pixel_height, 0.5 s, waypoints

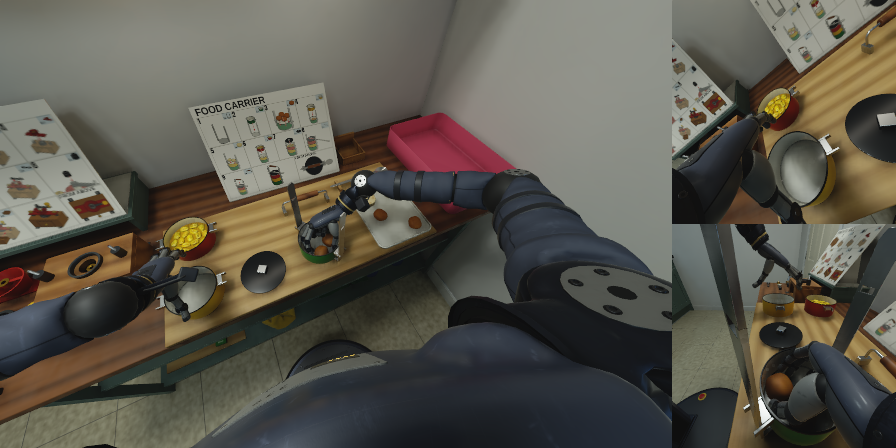R -42 575 298, -8 83 -55, -100 -9 0, 42, tips 15 18 125, 24 75 125, 7 75 125, -10 41 64, -21 39 57. L -355 520 177, 1 100 -1, 44 -1 -90, 96, tips 15 35 108, 21 -128 109, 4 -129 110, -12 -129 106, -30 -123 86. Head -19 56. Camera 617, 0 83 56, 100 0 0

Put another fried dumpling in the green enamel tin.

R326233101500500500501t500500500i500499500m500500500r500500503l500500502 Lt500500501i500500500m500500500r500500500l500499498
